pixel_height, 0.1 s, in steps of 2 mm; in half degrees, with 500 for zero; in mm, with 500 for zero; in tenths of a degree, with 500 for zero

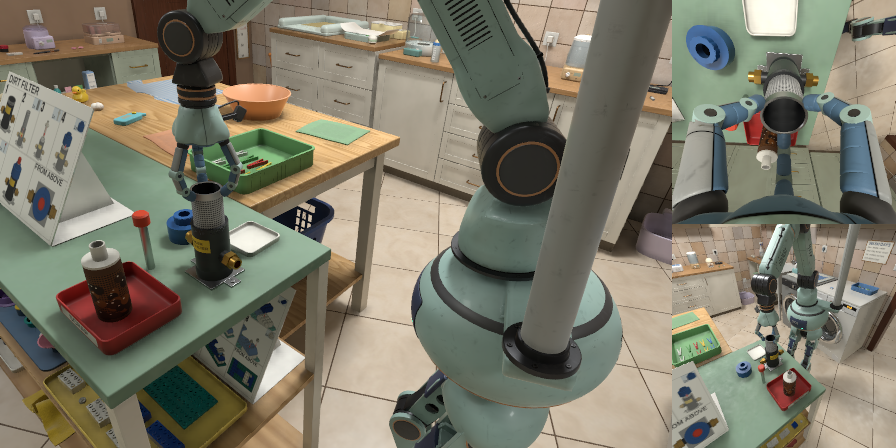R -213 361 704, 0 100 -2, 43 -2 -90, 49, tips 0 -32 146, 28 16 146, -29 17 146. Base. Camera 1391, 3 52 86, 100 -5 0

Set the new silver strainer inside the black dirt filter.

R207202499500500500485t500514495i483491493m517489493 B500500500
